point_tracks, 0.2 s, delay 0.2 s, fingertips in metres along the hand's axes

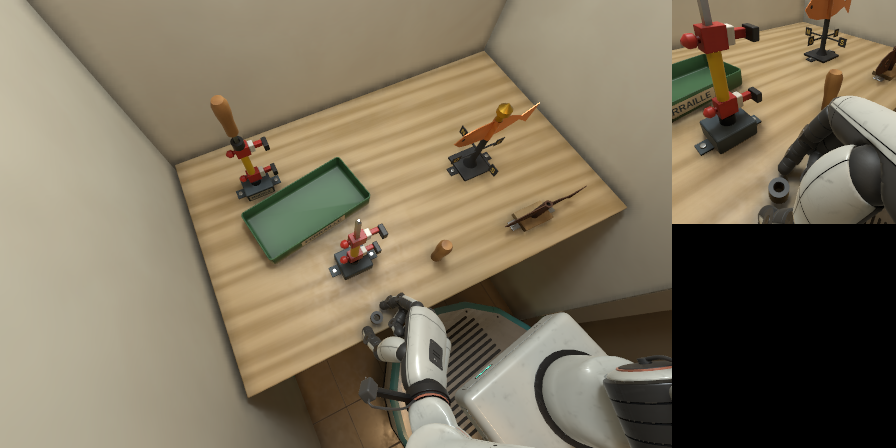R 88 198 665, -42 5 91, 57 -76 31, 25, tips 22 34 176, 22 99 178, 9 62 105, -14 57 94, -30 56 84. Base. Camera 711, -1 -39 -92
0: (414.7, 332.8, 0.556)
1: (371.7, 327.3, 0.658)
2: (383.1, 308.9, 0.672)
3 thumb: (0.022, 0.034, 0.176)
4 index: (0.022, 0.099, 0.178)
5 middle: (0.009, 0.062, 0.105)
6 ring: (-0.014, 0.057, 0.094)
7 little: (-0.030, 0.056, 0.084)
base: (0.000, 0.000, 0.000)

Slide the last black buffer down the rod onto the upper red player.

0: (414.5, 333.0, 0.557)
1: (374.0, 323.6, 0.662)
2: (380.8, 312.7, 0.670)
3 thumb: (0.022, 0.047, 0.176)
4 index: (0.022, 0.085, 0.177)
6 ring: (-0.014, 0.057, 0.093)
7 little: (-0.030, 0.055, 0.084)
